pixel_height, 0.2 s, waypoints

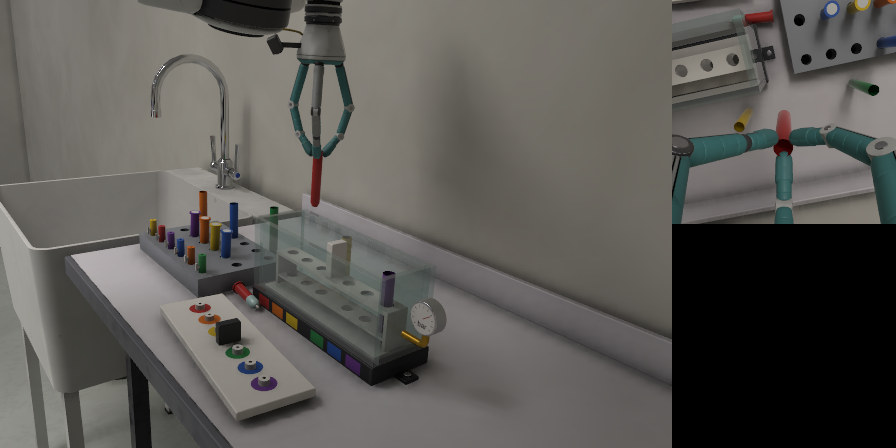R -22 173 955, 0 100 1, 7 -1 100, 12, tips 0 -13 199, 11 6 199, -11 7 199. Base. Camera 411, 2 30 95, 100 -5 0

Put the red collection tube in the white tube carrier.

R312134268499476501488t500504499i494497498m507496498 B500500500
